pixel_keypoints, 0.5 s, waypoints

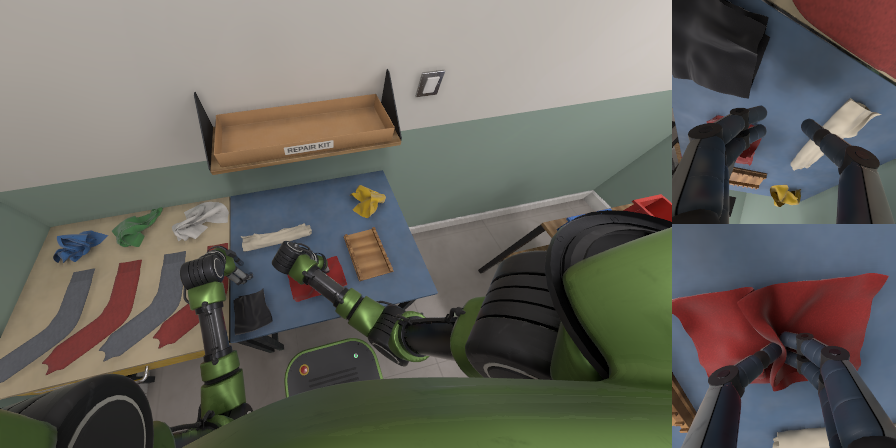R -75 196 897, -3 53 85, -95 25 -19, 0, tips 0 -10 145, 12 4 147, -12 3 147. L -312 153 817, 21 38 90, -55 -71 44, 38, tips 0 28 146, 12 -27 147, -12 -27 147. Base. Camera 1669, 0 -53 -85

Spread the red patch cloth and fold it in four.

R479555475481573478475575476t500529483i500477487m500477487 L384553500403554502410578497t500500500i500500500m500499500 B500499500
